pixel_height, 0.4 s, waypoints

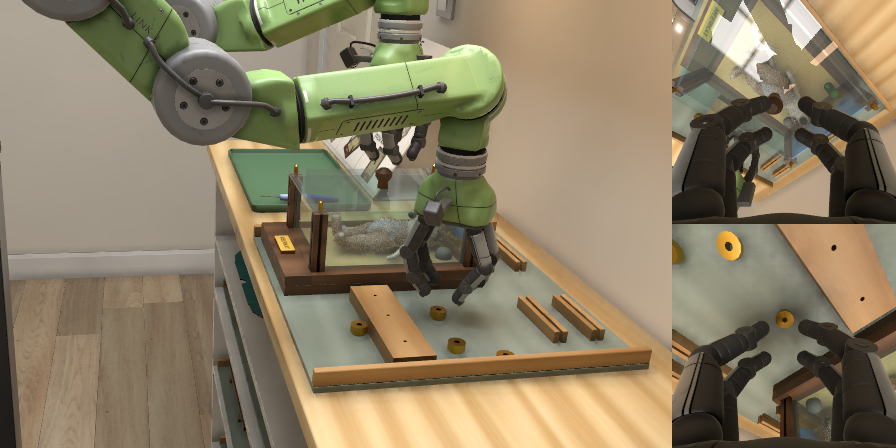R 166 407 924, 2 100 5, -90 -1 44, 28, tips 18 -21 146, 18 22 146, -18 22 147, -18 -22 147. L 99 282 1088, 4 100 -5, 59 2 81, 26, tips 19 21 146, 18 -21 146, -18 -20 146, -18 20 146. Base. Camera 455, 2 34 94, 100 -7 0

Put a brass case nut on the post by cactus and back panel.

R443301023500500500501t500500500i500500500m500500500r500501500 L390142171491438498502t500501501i500499501m500498501r500502501 B500500500
